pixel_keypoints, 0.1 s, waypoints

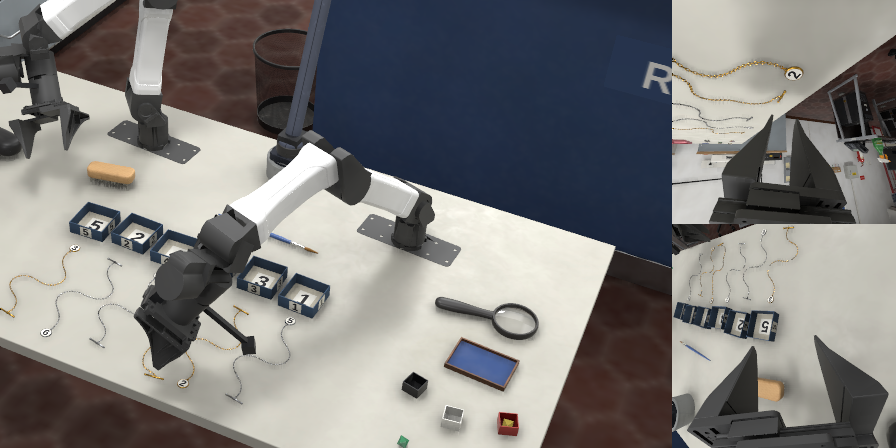R -551 -143 2095, 19 98 -7, -97 20 15, 75. L -282 219 1790, -69 60 42, -10 49 -87, 28. Camera 1357, 7 -78 -63

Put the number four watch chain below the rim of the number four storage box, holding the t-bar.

L373638500323710503329690497
